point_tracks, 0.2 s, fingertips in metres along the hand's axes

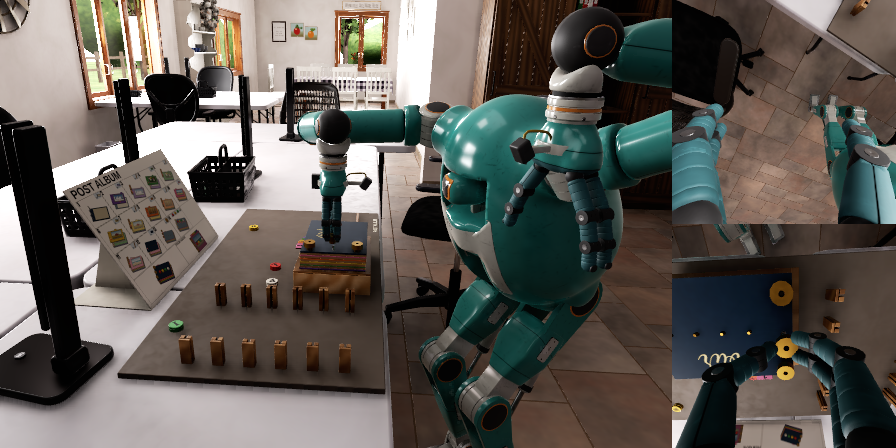R -7 18 1027, -1 94 35, -7 35 -93, 14, tips 0 -15 145, 12 16 146, -12 16 146. L 279 14 599, -1 94 35, -35 -34 88, 126, tips 0 75 145, 12 -74 147, -12 -74 147. Base. Camera 1275, 1 -94 -35
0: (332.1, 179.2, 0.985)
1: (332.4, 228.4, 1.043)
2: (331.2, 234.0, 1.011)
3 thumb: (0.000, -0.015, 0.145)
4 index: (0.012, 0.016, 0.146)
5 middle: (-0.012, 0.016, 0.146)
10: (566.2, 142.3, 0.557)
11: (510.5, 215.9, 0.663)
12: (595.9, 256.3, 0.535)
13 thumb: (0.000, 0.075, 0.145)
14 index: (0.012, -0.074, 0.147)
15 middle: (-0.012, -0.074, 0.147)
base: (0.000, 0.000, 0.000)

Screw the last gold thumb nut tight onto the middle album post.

0: (333.1, 179.7, 0.989)
1: (332.8, 230.1, 1.039)
2: (332.1, 233.3, 1.020)
3 thumb: (0.000, 0.003, 0.136)
4 index: (0.012, 0.001, 0.141)
5 middle: (-0.012, -0.001, 0.139)
10: (566.1, 142.2, 0.557)
11: (510.5, 215.8, 0.663)
12: (595.8, 256.2, 0.535)
